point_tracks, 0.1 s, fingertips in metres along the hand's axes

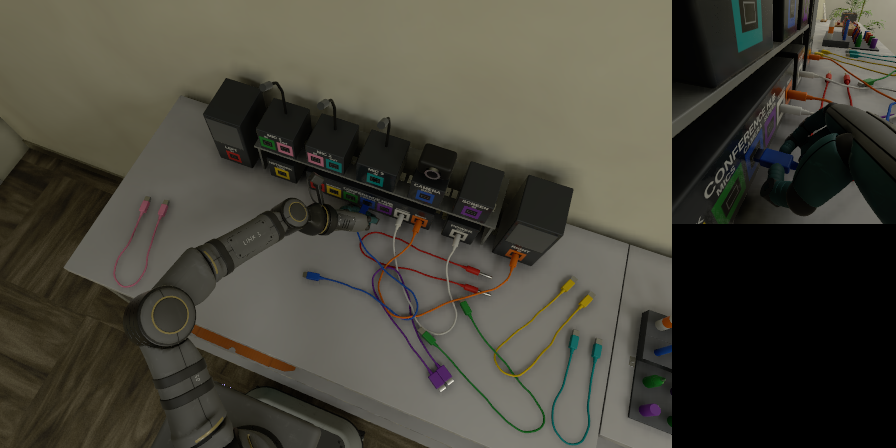R 64 -27 1088, 31 -24 92, 90 40 -19, 5, tips 15 26 91, 15 50 92, 5 38 52. Base. Camera 1000, -1 -42 -91
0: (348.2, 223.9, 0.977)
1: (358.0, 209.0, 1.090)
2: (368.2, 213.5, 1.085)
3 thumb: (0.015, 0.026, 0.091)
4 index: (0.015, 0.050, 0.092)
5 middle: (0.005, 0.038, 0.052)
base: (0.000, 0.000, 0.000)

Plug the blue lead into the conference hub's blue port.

0: (348.9, 223.5, 0.978)
1: (359.4, 208.6, 1.091)
2: (367.5, 212.0, 1.087)
3 thumb: (0.017, 0.043, 0.082)
4 index: (0.019, 0.033, 0.082)
